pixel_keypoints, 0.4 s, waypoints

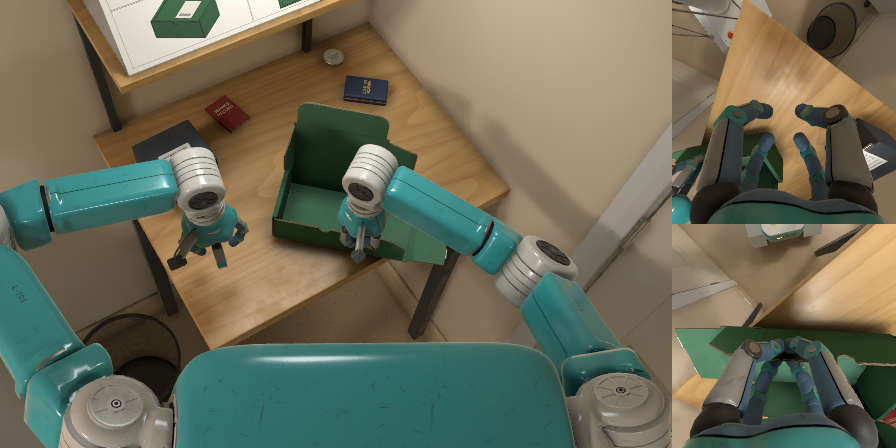R 42 26 1271, -5 47 88, -60 -72 35, 2, tips 0 -7 123, 7 0 123, 0 8 122, -7 0 122. L -196 35 1181, -1 45 89, -95 27 -15, 37, tips 0 25 123, 25 0 123, 0 -25 123, -25 0 123. Base. Camera 2031, 6 -50 -87

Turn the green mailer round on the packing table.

R501477493499533494496520494t499515491i477504484m497471475r523504483 L369480500364537501395524500t500500500i499500499m500500500r500500500 B500500500
